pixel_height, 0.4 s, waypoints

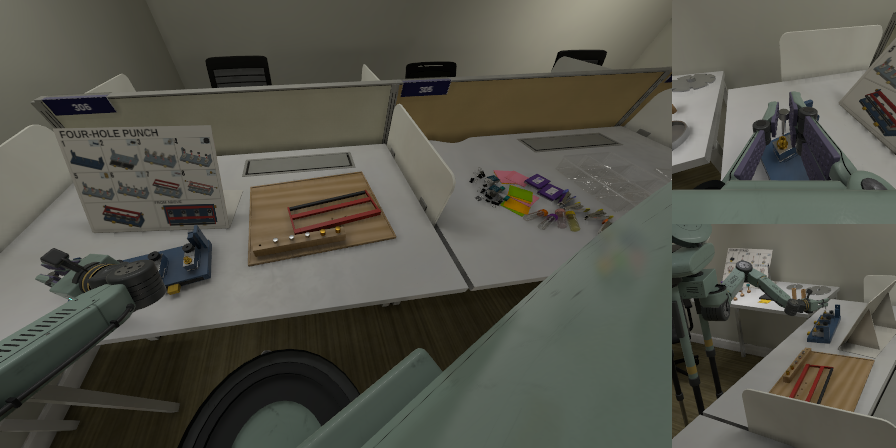R -597 422 238, -96 18 19, 19 0 98, 13. Base. Head -32 48. Camera 543, 0 74 67, 100 0 0

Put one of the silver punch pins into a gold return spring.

R053273118500500500487 B500500500
